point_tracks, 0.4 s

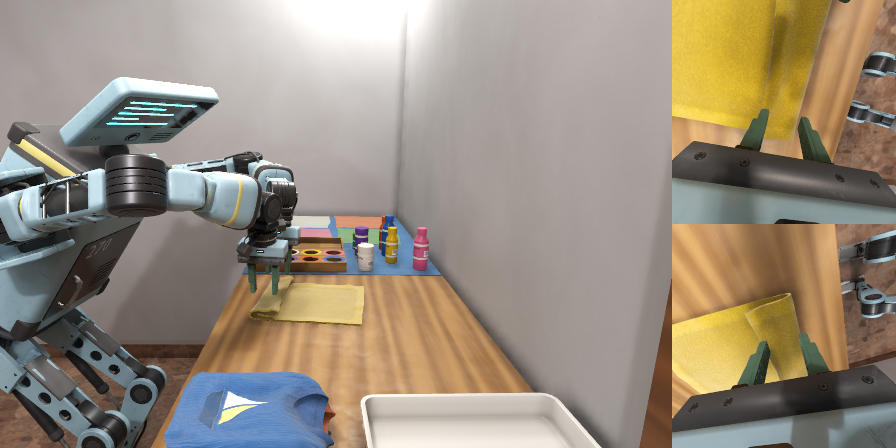R -174 155 1091, -3 94 33, -99 -6 9, 42. L -160 126 1235, -5 99 11, -100 -6 7, 42. Base. Camera 455, 2 -98 -22
0: (261.9, 241.1, 1.051)
1: (275.9, 287.9, 1.089)
2: (250.8, 286.1, 1.094)
10: (278.5, 225.4, 1.223)
11: (265.7, 268.0, 1.238)
12: (287.9, 269.5, 1.233)
base: (0.000, 0.000, 0.000)

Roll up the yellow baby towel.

0: (253.2, 241.6, 1.054)
1: (271.8, 287.4, 1.090)
2: (245.7, 287.5, 1.097)
10: (271.0, 225.7, 1.225)
11: (261.1, 269.2, 1.239)
12: (284.3, 269.0, 1.233)
